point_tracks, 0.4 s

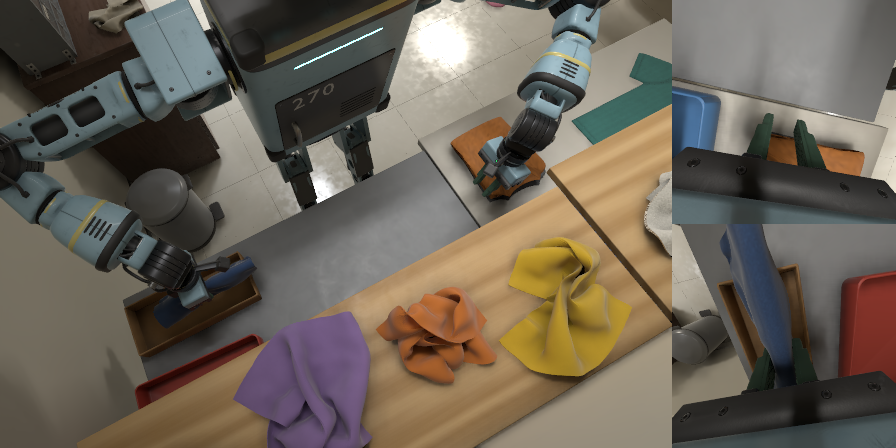R -299 152 945, 5 38 92, 47 80 -36, 22. L 365 -94 1028, -18 47 86, -47 -81 35, 28. Base. Camera 1045, -6 -37 -93
0: (183.2, 276.2, 0.834)
1: (200.6, 281.9, 0.952)
2: (207.2, 297.7, 0.937)
10: (508.3, 155.4, 0.924)
11: (476.5, 177.4, 1.036)
12: (487.9, 192.6, 1.020)
base: (0.000, 0.000, 0.000)

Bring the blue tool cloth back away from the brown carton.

0: (211.8, 266.7, 0.836)
1: (226.0, 274.2, 0.954)
2: (232.4, 288.5, 0.940)
10: (508.3, 155.4, 0.924)
11: (476.5, 177.4, 1.036)
12: (488.0, 192.6, 1.020)
